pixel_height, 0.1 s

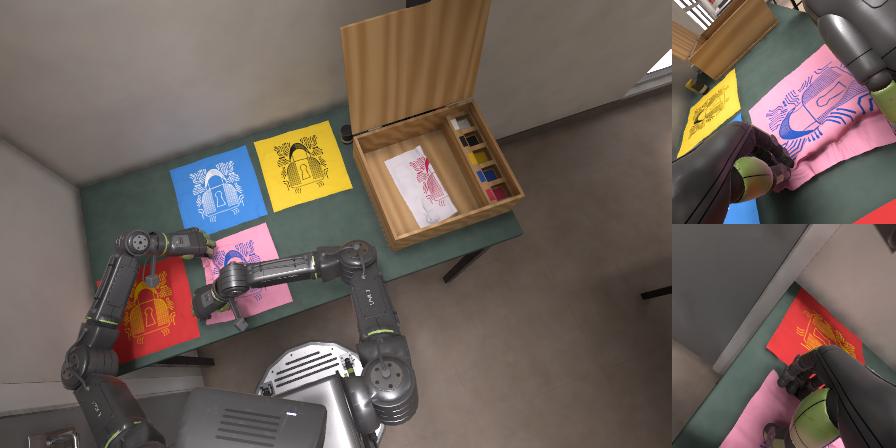R -364 1176 152, 0 100 1, -94 0 -34, 43, tips 15 17 124, 21 76 125, 4 75 126, -13 76 122, -28 78 109. L -421 1171 308, 0 100 0, -95 0 -31, 0, tips 15 -58 121, 22 -66 126, 3 -62 124, -13 -59 121, -27 -60 109. Base. Camera 1194, -3 95 32, 100 3 0

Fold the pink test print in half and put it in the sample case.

R217310017500500500501t499499500i500500500m500500500r500500501l500500500 Lt504476486i497522493m501507497r500499500l500500500
